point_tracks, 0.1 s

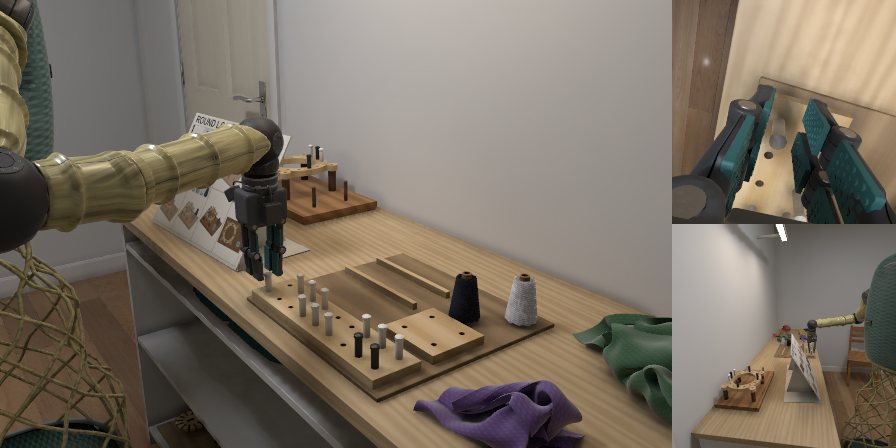R -133 75 1170, 1 94 33, 83 -19 53, 26. Base. Camera 521, -1 -95 -33
0: (259.9, 201.8, 1.130)
1: (251.6, 266.9, 1.157)
2: (273.9, 261.2, 1.182)
base: (0.000, 0.000, 0.000)

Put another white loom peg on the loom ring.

0: (259.5, 201.6, 1.129)
1: (255.8, 265.6, 1.162)
2: (269.0, 262.3, 1.176)
